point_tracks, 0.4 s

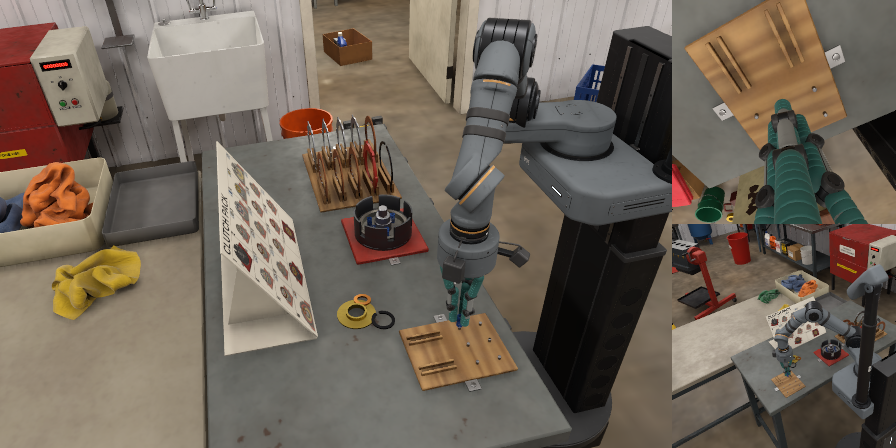R 235 172 1039, 6 80 60, -47 -50 72, 11. Base. Camera 1753, -6 -80 -60
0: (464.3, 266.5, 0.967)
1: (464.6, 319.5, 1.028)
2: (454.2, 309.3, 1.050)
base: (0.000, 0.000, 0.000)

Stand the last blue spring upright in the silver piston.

0: (438.3, 216.7, 1.043)
1: (441.4, 267.2, 1.108)
2: (430.3, 261.0, 1.125)
